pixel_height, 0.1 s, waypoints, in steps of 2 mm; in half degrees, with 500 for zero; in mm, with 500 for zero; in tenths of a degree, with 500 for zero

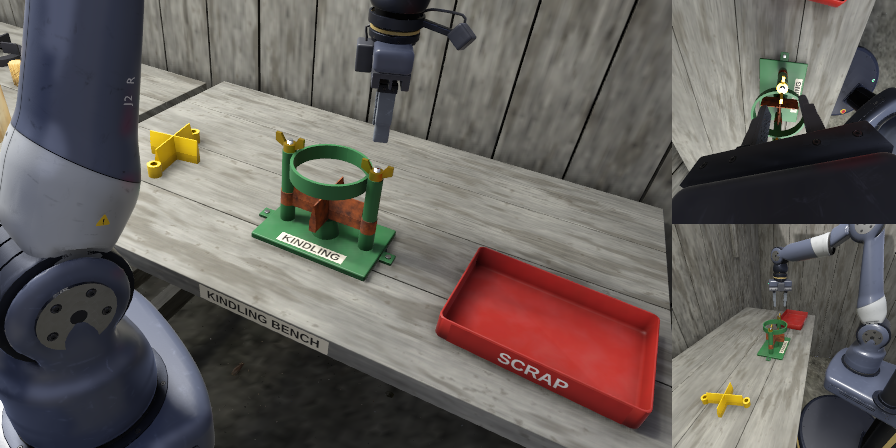R 89 308 650, 0 100 0, -5 0 -100, 42. Base. Camera 1322, 5 60 80, 100 -8 0

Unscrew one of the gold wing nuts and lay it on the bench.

R378137497501499500500 B500500500
